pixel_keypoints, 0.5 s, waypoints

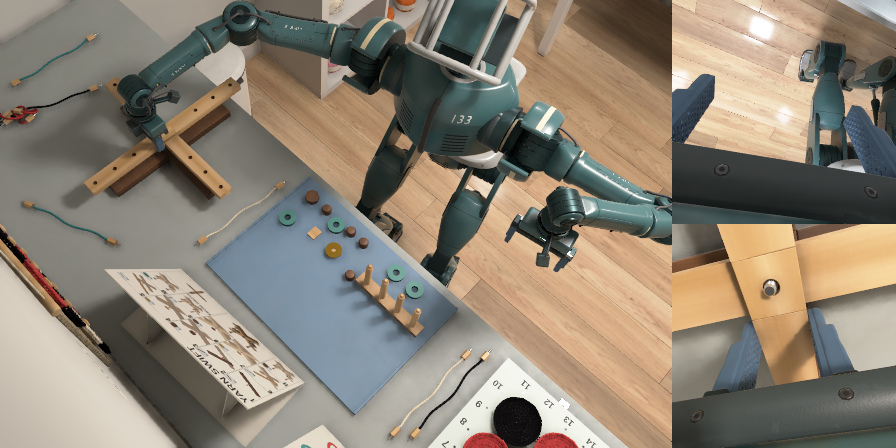R -470 -215 1755, -3 44 90, 70 65 -30, 40. L 432 59 1483, -3 44 90, -82 -52 23, 110. Base. Camera 2370, 3 -45 -89

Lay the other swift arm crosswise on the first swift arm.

R308334502312366501325383503 L712503501669516500722563500 B500500500
